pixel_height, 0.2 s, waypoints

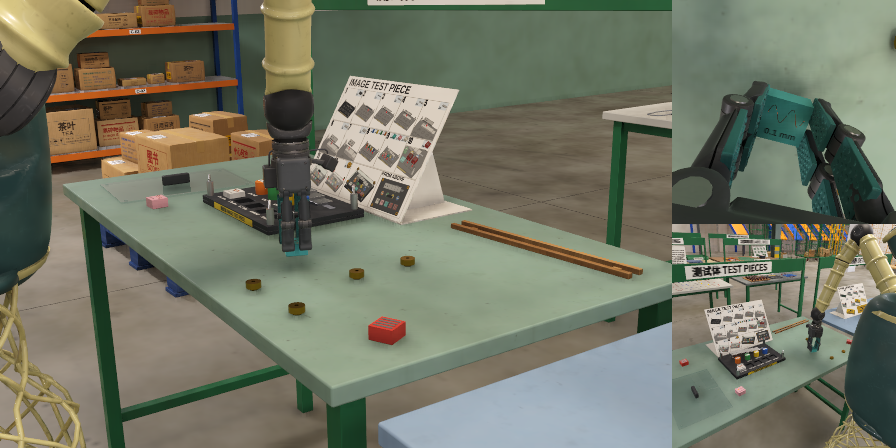R -85 411 1371, 0 100 0, 17 0 -99, 37. Base. Camera 466, -1 27 96, 100 3 0

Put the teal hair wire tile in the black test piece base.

R293225075500500500463 B500500500
